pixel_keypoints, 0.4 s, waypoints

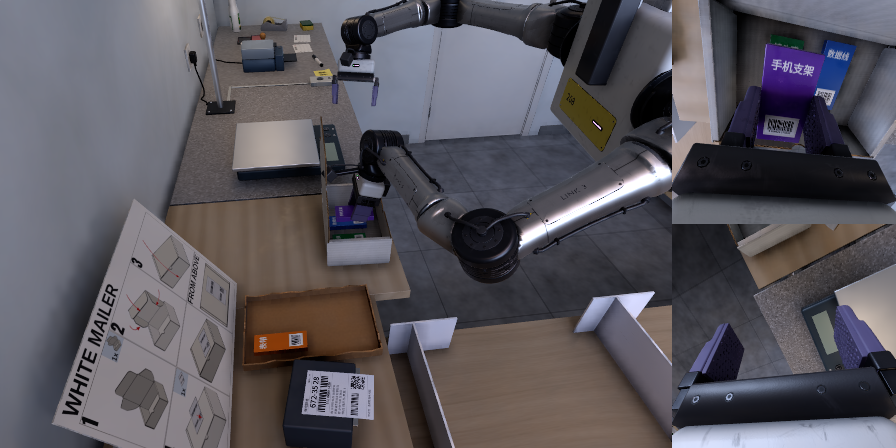R 50 -334 1147, -6 96 27, -99 -9 10, 94. L 53 -36 1016, -26 75 61, -8 -64 76, 45. Camera 741, 0 -76 -65

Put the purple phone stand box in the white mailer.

R521244500 L532442532516489526519511535
